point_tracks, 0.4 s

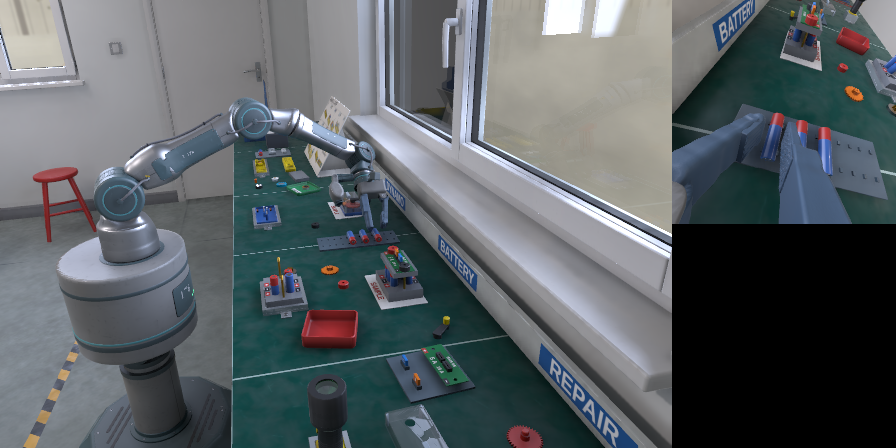R 108 5 1478, 13 88 -45, -99 8 -12, 24. Base. Camera 629, -5 -92 -39
0: (365.1, 190.1, 1.532)
1: (378.8, 224.0, 1.481)
2: (364.1, 225.3, 1.475)
base: (0.000, 0.000, 0.000)

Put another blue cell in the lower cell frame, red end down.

0: (365.4, 195.3, 1.538)
1: (379.0, 229.3, 1.487)
2: (364.4, 230.6, 1.482)
